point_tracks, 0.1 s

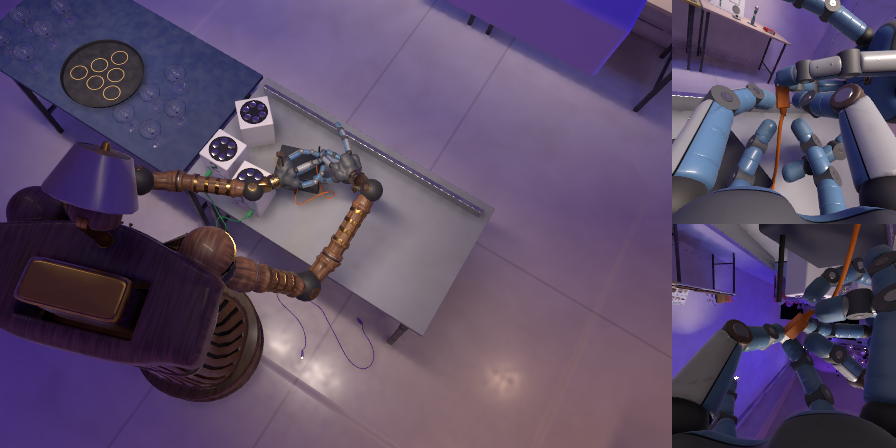R -36 -277 2071, -58 -56 60, -72 1 -69, 2, tips 0 -12 178, 116 -3 177, 0 10 178, -116 0 177. L -67 -243 2091, 88 -41 23, 22 -7 -97, 34, tips 0 27 179, 27 0 179, 0 -27 179, -25 1 178. Base. Camera 2877, 5 -35 -93
0: (343.8, 166.9, 2.000)
1: (327.7, 151.9, 2.079)
2: (323.5, 151.4, 2.064)
3: (0.000, -0.012, 0.178)
4: (0.116, -0.003, 0.177)
5: (0.000, 0.010, 0.178)
6: (-0.116, 0.000, 0.177)
10: (290.4, 173.0, 2.063)
11: (319.3, 159.8, 2.065)
12: (316.6, 162.3, 2.117)
13: (0.000, 0.027, 0.179)
14: (0.027, 0.000, 0.179)
15: (0.000, -0.027, 0.179)
16: (-0.025, 0.001, 0.178)
base: (0.000, 0.000, 0.000)

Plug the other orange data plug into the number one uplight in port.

0: (343.5, 166.7, 1.999)
1: (327.2, 151.7, 2.078)
2: (323.4, 151.3, 2.064)
3: (0.000, 0.001, 0.170)
4: (0.116, 0.000, 0.177)
5: (-0.002, -0.008, 0.166)
10: (292.2, 171.8, 2.062)
11: (321.5, 159.8, 2.069)
12: (318.3, 162.4, 2.121)
14: (0.027, 0.001, 0.179)
16: (-0.026, 0.000, 0.178)
